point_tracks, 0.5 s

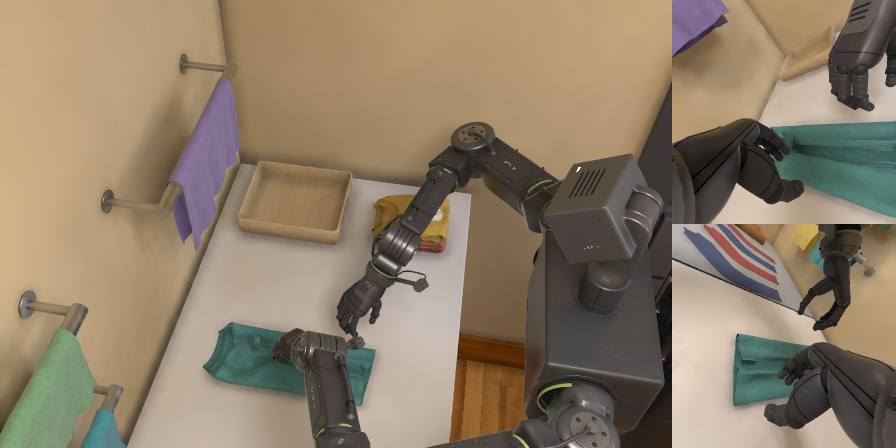R 55 209 1469, 1 68 73, -81 44 -40, 34, tips 13 16 104, 18 63 105, 3 63 106, -11 63 102, -23 65 92. L -64 264 1372, 1 66 75, 55 62 -55, 34, tips 13 -16 105, 18 -63 105, 4 -63 105, -10 -63 102, -23 -64 92. Base. Camera 2121, 0 -67 -75
0: (362.8, 288.7, 1.382)
1: (372.3, 318.1, 1.480)
2: (351.4, 331.2, 1.459)
3: (0.013, 0.016, 0.104)
4: (0.018, 0.063, 0.105)
5: (0.003, 0.063, 0.106)
6: (-0.011, 0.063, 0.102)
7: (-0.023, 0.065, 0.092)
10: (298.3, 326.3, 1.282)
11: (309.1, 371.0, 1.357)
12: (294.3, 350.2, 1.388)
13: (0.013, -0.016, 0.105)
14: (0.018, -0.063, 0.105)
15: (0.004, -0.063, 0.105)
16: (-0.010, -0.063, 0.102)
17: (-0.023, -0.064, 0.092)
base: (0.000, 0.000, 0.000)

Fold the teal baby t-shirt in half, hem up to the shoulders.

0: (362.4, 299.5, 1.394)
1: (373.3, 332.3, 1.486)
2: (349.0, 340.0, 1.472)
4: (0.017, 0.063, 0.105)
5: (0.003, 0.063, 0.105)
7: (-0.023, 0.064, 0.092)
10: (327.9, 344.9, 1.297)
11: (340.4, 384.3, 1.378)
12: (320.1, 367.1, 1.402)
13: (0.013, -0.015, 0.104)
16: (-0.011, -0.063, 0.102)
17: (-0.023, -0.065, 0.092)
